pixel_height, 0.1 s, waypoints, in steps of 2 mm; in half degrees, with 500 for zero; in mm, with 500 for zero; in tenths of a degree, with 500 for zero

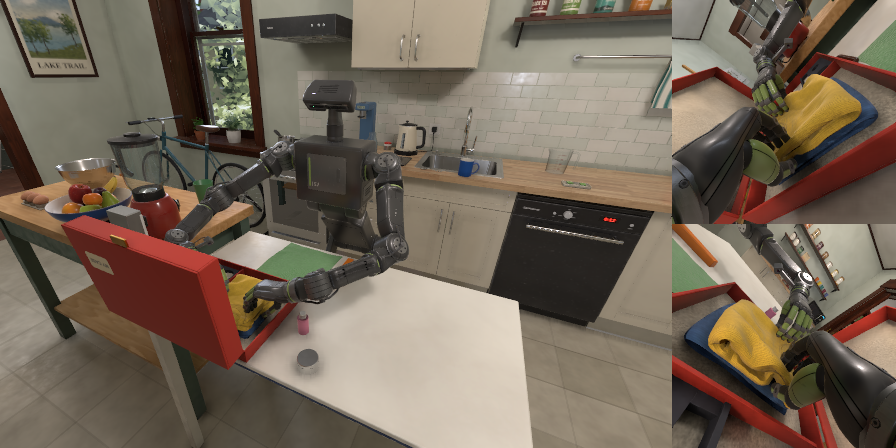R -353 611 725, 30 87 -39, 82 -44 -36, 24, tips 15 27 124, 21 65 126, 4 68 126, -12 64 122, -28 69 110. L -215 614 663, -47 88 -2, 82 43 -39, 25, tips 15 -28 124, 21 -67 125, 4 -67 125, -13 -68 123, -28 -68 110. Base. Camera 1469, 0 45 89, 100 -1 0

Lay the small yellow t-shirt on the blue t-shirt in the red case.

R218293430500500501509t500496500i499507499m500501500r500504499l500501500 L259309428500500500508t500504500i500496499m499498500r500499499l500499500 B500500500
